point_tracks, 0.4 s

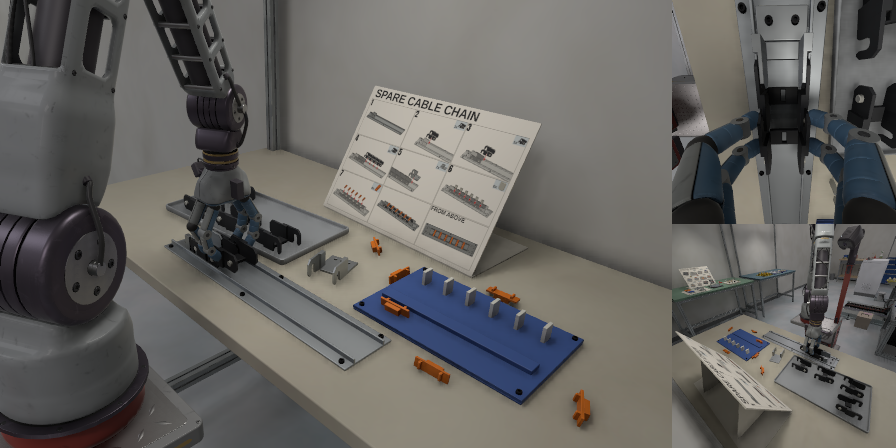R -199 36 992, -3 91 42, 71 -28 65, 50, tips 18 -33 146, 18 33 146, -18 33 146, -18 -33 146. Base. Camera 1341, 3 -91 -42
0: (221.5, 180.8, 0.941)
1: (208.9, 248.8, 0.969)
2: (241.2, 237.1, 1.014)
3: (0.018, -0.033, 0.146)
4: (0.018, 0.033, 0.146)
5: (-0.018, 0.033, 0.146)
6: (-0.018, -0.033, 0.146)
base: (0.000, 0.000, 0.000)

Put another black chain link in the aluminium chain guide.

0: (221.8, 186.5, 0.945)
1: (213.0, 252.7, 0.978)
2: (238.1, 243.4, 1.013)
3: (0.018, -0.015, 0.142)
4: (0.018, 0.008, 0.139)
5: (-0.018, 0.008, 0.139)
6: (-0.018, -0.008, 0.139)
